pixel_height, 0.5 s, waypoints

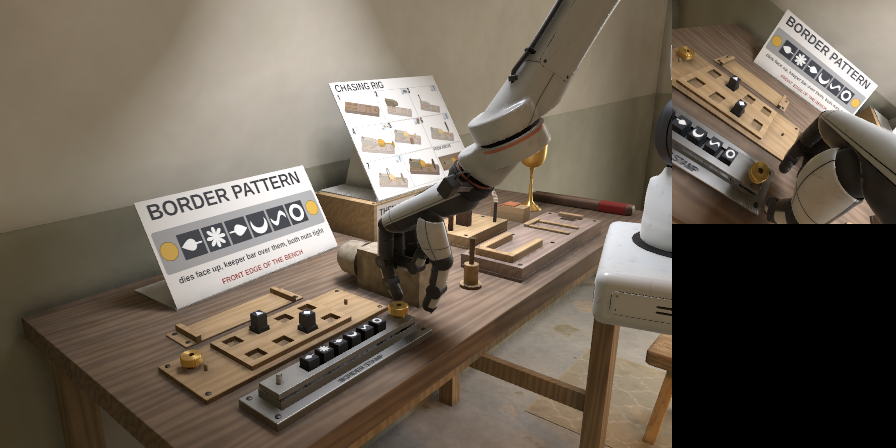R 109 355 797, 0 100 0, -72 0 70, 22, tips 21 36 177, 22 97 178, 9 61 105, -14 57 93, -30 55 85. Base. Camera 413, -1 29 96, 100 3 0

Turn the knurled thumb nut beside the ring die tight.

R380300059501500500501t501500500i499500500m500501499r500500500l500500500 B500500500
